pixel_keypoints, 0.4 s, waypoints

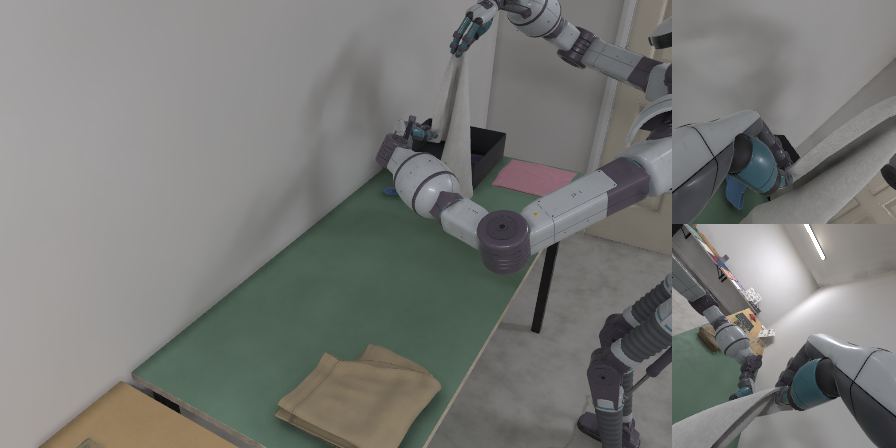R 367 -516 1761, -49 79 36, -49 9 -87, 0, tips 23 52 154, 30 69 156, 7 62 154. L 291 -285 1856, 84 -6 55, 51 45 -73, 0, tips 20 -44 154, 30 -62 155, 4 -60 154. Base. Camera 1905, -2 -85 -52

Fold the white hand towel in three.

R648187506626243507623240502t503540481i499471487m500488493 L559350473589363477583357481t507460482i498526488m503511494 B500500500
